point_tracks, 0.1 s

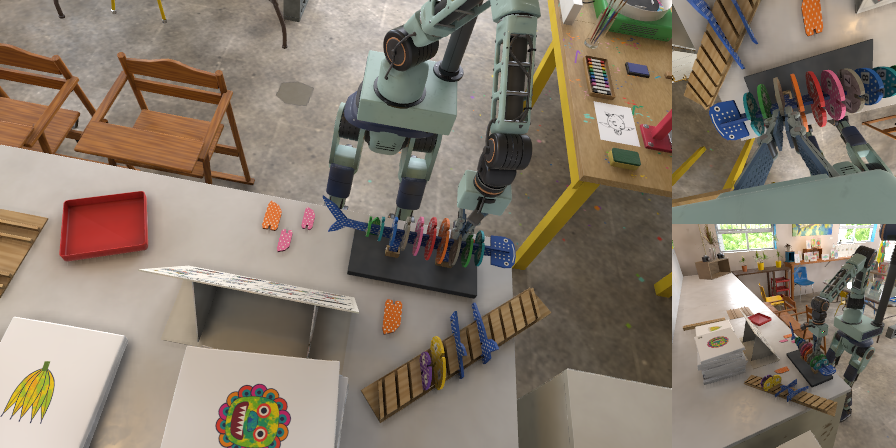R 291 18 1124, -9 54 84, -98 -19 2, 5. Base. Camera 1100, 9 -54 -83
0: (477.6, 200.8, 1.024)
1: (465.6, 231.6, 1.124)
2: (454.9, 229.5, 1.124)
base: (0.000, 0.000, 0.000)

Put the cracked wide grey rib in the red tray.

0: (478.7, 198.8, 1.018)
1: (465.4, 229.8, 1.118)
2: (456.9, 228.1, 1.119)
